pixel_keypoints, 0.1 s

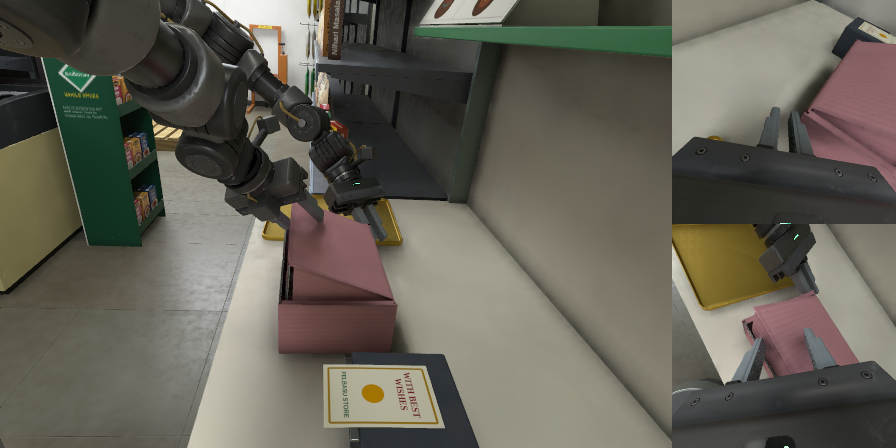R -58 -10 643, 44 44 78, 90 -20 -39, 54. L 77 21 752, 42 82 -40, -85 19 -50, 14. Base. Camera 405, 6 -89 -44

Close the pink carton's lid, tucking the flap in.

R423429500445496498482486503 L512443500531519498547513502 B500500500
